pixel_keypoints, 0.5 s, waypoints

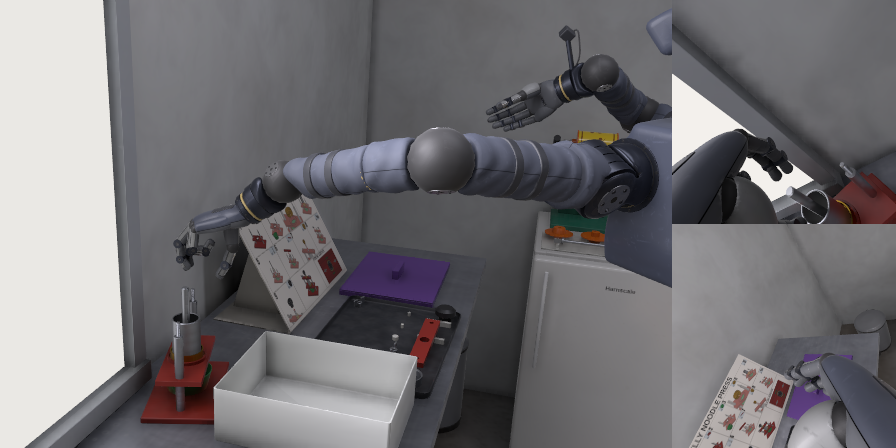R 349 -248 1535, -93 35 4, 5 1 100, 96, tips 15 -12 123, 21 106 124, 4 106 125, -13 107 122, -28 104 102. L -235 76 1271, -26 93 26, 96 28 -6, 45, tips 15 -17 125, 24 -77 125, 7 -77 125, -10 -41 65, -22 -40 59. Base. Camera 711, 4 -95 -30

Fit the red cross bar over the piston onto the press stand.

R710299500t500500500 L484488561483581566449561568t500502500i500499500m500499500r500501501l501501501 B500500500
